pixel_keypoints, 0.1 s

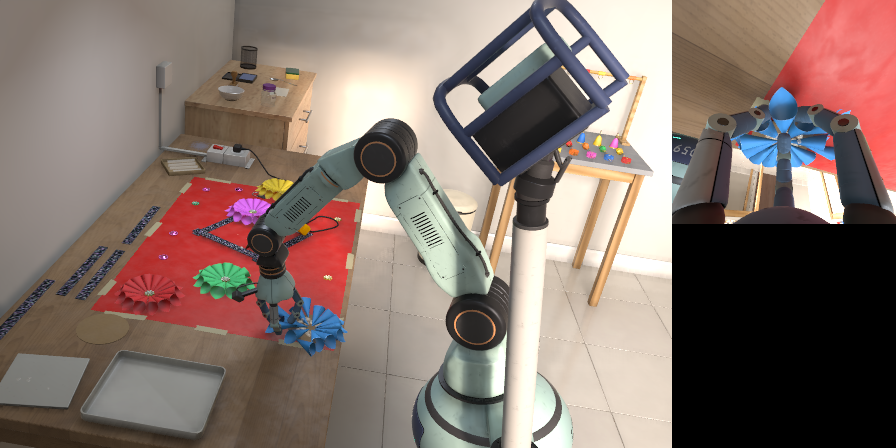R -133 234 1576, 6 84 54, 7 -54 84, 32, tips 0 -24 148, 19 11 146, -23 14 147. Base. Camera 1722, 13 -88 -45

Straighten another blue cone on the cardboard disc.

R437589500441658502444639498t500502499i498498499m500500500
